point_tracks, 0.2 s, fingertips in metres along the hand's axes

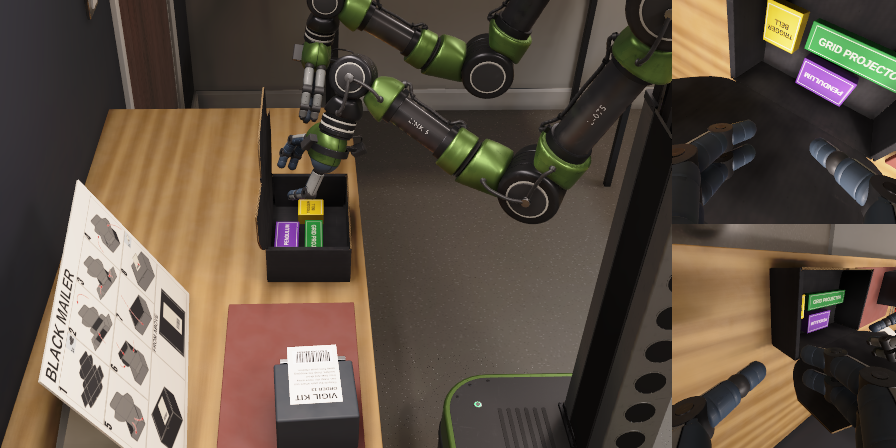R -56 -220 1749, -14 99 0, 12 1 -99, 30, tips 0 -24 146, 12 23 147, -12 23 147. L -80 -82 1578, -54 44 71, 17 89 -43, 46, tips 0 31 146, 12 -32 147, -12 -32 147. Base. Camera 1974, 1 -78 -62
0: (315.3, 53.2, 1.750)
1: (305.8, 114.0, 1.774)
2: (308.1, 111.2, 1.725)
3 thumb: (0.000, -0.024, 0.146)
4 index: (0.012, 0.023, 0.147)
5 middle: (-0.012, 0.023, 0.147)
10: (326.4, 143.5, 1.493)
11: (293.5, 193.5, 1.564)
12: (288.1, 161.6, 1.592)
13 thumb: (0.000, 0.031, 0.146)
14 index: (0.012, -0.032, 0.147)
15 middle: (-0.012, -0.032, 0.147)
base: (0.000, 0.000, 0.000)

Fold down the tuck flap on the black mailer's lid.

0: (315.3, 53.7, 1.748)
1: (305.7, 114.6, 1.773)
2: (308.0, 111.9, 1.723)
3 thumb: (0.000, -0.025, 0.146)
10: (348.3, 134.5, 1.484)
11: (300.8, 173.1, 1.552)
12: (292.4, 140.9, 1.559)
13 thumb: (0.000, 0.028, 0.145)
14 index: (0.012, -0.029, 0.146)
15 middle: (-0.012, -0.028, 0.146)
